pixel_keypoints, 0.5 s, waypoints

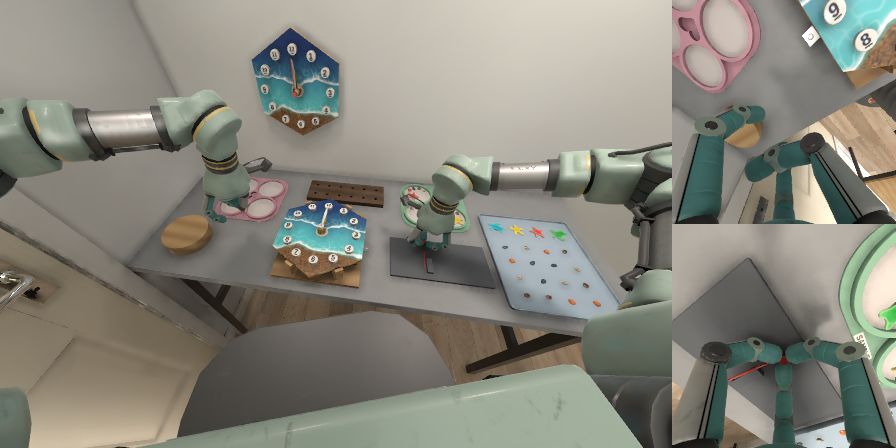R 253 56 651, 0 65 76, 94 -25 22, 7, tips 0 -11 132, 10 5 132, -11 6 132. L -248 -29 556, -18 58 79, 91 40 -9, 46, tips 0 -29 102, 28 -16 147, -28 -16 147. Base. Camera 554, 0 -65 -76

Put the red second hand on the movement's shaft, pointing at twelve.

R591452404573501428579504408t500503498i496498497m504497497 L390427500t500500500i500500500m500499500 B500500500
